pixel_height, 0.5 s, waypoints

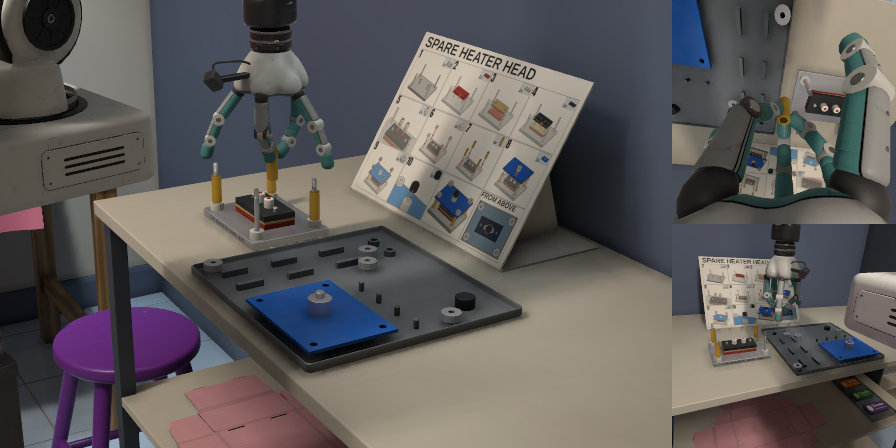R -88 481 1556, 1 100 0, 26 0 97, 10, tips 0 -13 146, 90 -29 145, 7 11 146, -7 10 146, -90 -29 145. Base. Camera 645, 0 36 93, 100 -1 0

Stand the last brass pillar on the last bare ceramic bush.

R254143162501500501490t500516490i500500500m493489493r507488492l500500500 B500500500
